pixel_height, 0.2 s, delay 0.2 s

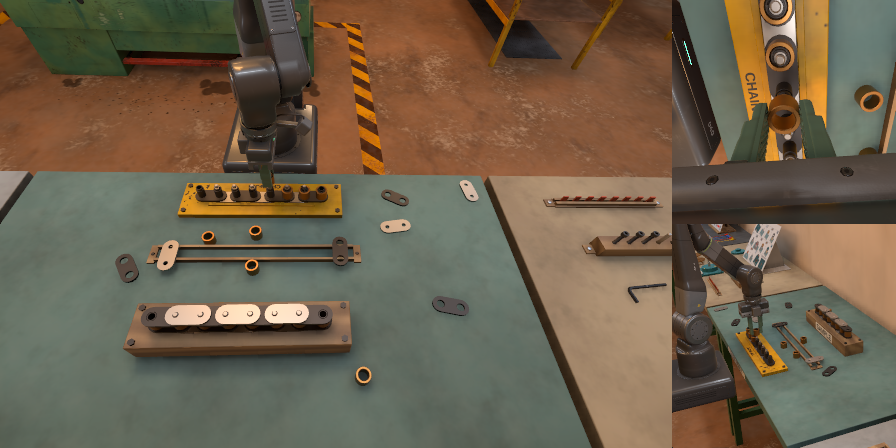R -127 538 528, 0 100 0, 3 0 -100, 26. Base. Camera 626, 4 80 60, 100 -5 0

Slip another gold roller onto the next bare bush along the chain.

R267179076500500500474 B500500500
